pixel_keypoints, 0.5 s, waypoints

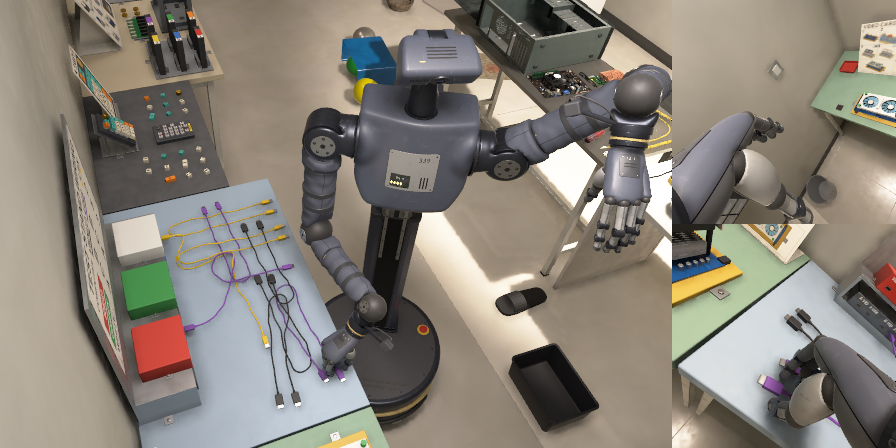R 7 398 1545, -2 72 70, -87 33 -36, 15, tips 15 26 125, 15 68 126, 7 43 75, -10 40 66, -21 39 60. L 463 -7 1013, -5 67 74, 11 -73 67, 96, tips 15 12 123, 21 -106 124, 4 -106 125, -13 -107 122, -28 -104 102. Base. Camera 1423, 5 -67 -74

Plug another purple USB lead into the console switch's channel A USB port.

R502681503508713504495723502t500500500i500500500m500500500r500500501l501500500 L785418500
